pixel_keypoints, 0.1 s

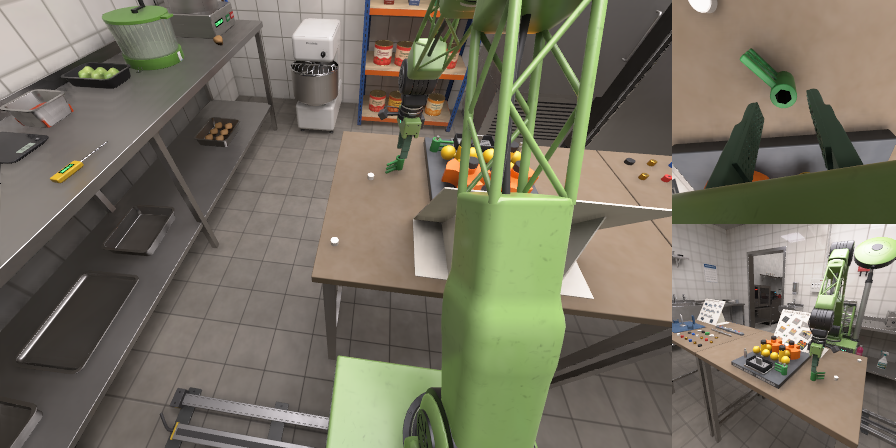R 222 -241 929, 0 65 76, -2 -76 65, 46. Base. Camera 622, 0 -64 -77

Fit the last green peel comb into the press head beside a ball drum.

R570351519565409518562391517 B500500500
